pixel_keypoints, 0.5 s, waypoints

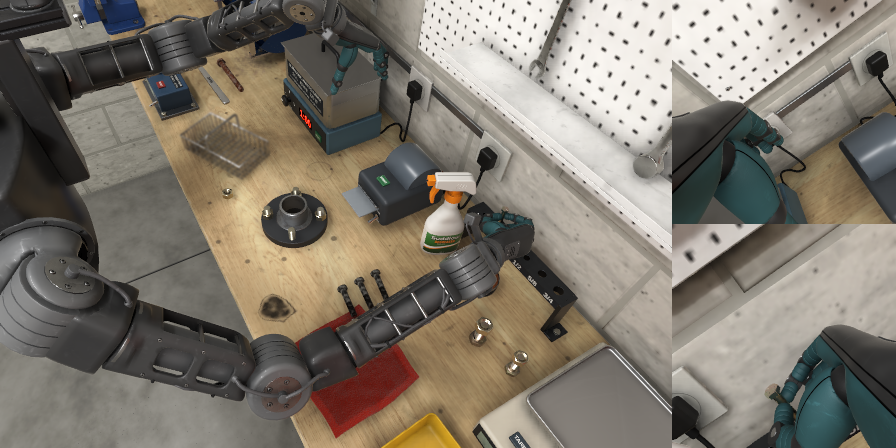R 333 -17 960, 5 -46 89, 100 5 -3, 0, tips 18 36 106, 19 53 108, 6 45 63, -10 38 59. L 48 -294 985, -1 63 78, -88 37 -31, 96, tips 15 12 123, 21 -106 124, 4 -106 125, -13 -107 122. Base. Camera 865, 1 -63 -78

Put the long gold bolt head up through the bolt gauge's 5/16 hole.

R681531499657485499670487499t500493500i499507499m500500501r500501500 L525203500
